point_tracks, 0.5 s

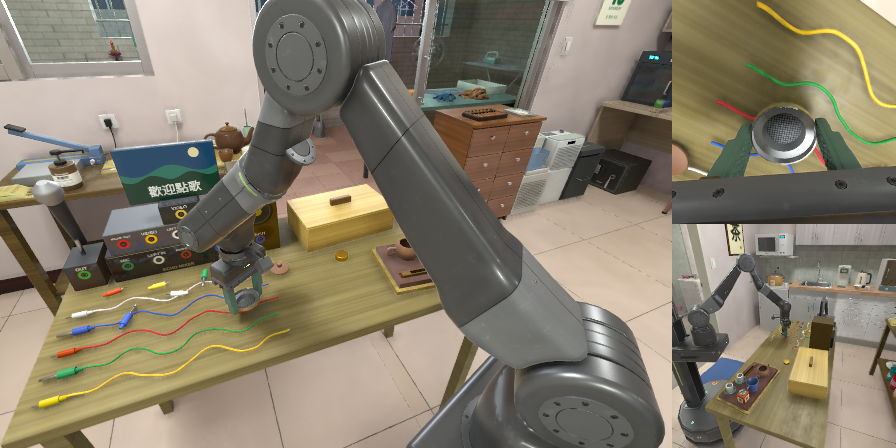R -201 167 717, -2 84 54, -56 43 -70, 61. Base. Camera 574, 1 -84 -54
0: (237.1, 255.1, 0.653)
1: (258.1, 287.2, 0.746)
2: (230.6, 308.8, 0.689)
base: (0.000, 0.000, 0.000)

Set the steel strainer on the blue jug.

0: (303.3, 227.5, 0.688)
1: (315.1, 261.8, 0.779)
2: (294.2, 279.7, 0.725)
